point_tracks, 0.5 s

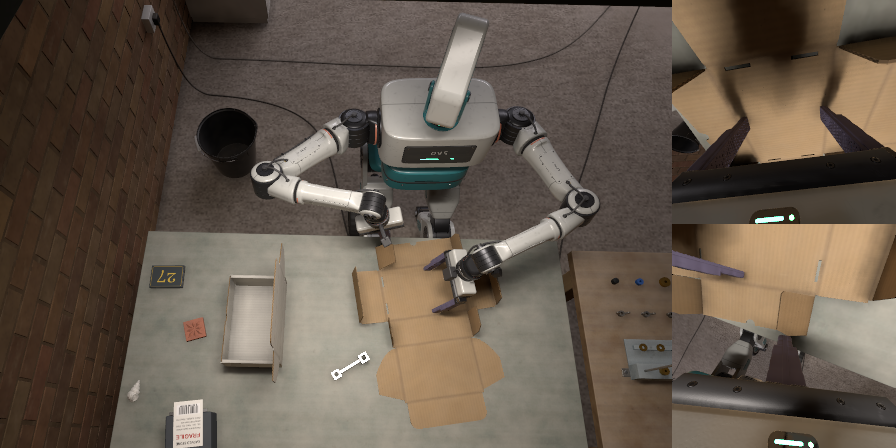R 154 43 1567, 23 35 91, -96 21 16, 0. L 292 195 1547, -38 40 83, 13 92 -38, 120. Base. Camera 1518, 1 -39 -92
0: (379.7, 223.1, 1.458)
1: (388.8, 236.3, 1.565)
2: (382.4, 237.6, 1.568)
10: (454.8, 275.1, 1.447)
11: (436.6, 310.5, 1.520)
12: (427.4, 265.6, 1.574)
base: (0.000, 0.000, 0.000)

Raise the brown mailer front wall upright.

0: (370.0, 221.6, 1.470)
1: (376.1, 235.2, 1.580)
2: (369.6, 236.3, 1.581)
10: (453.1, 276.5, 1.459)
11: (435.4, 311.5, 1.533)
12: (426.2, 266.9, 1.586)
